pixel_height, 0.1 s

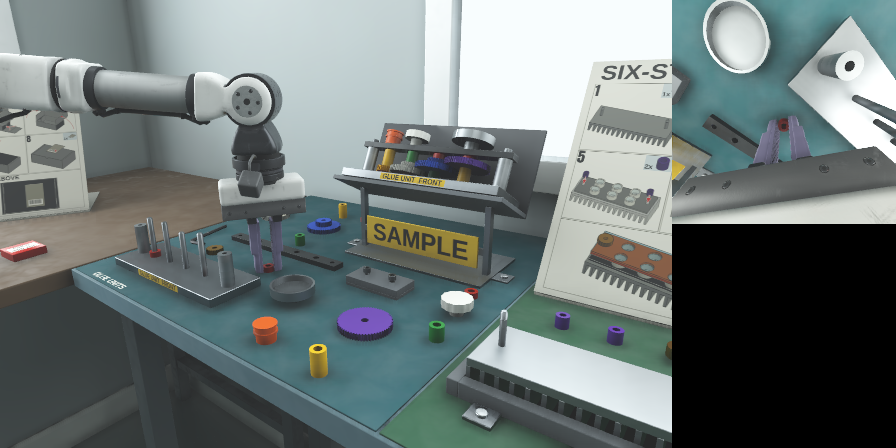R -107 256 638, 0 100 0, -97 0 -25, 15. Base. Camera 269, -1 30 95, 100 4 0

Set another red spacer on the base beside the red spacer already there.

R266254024500500500485 B500500500
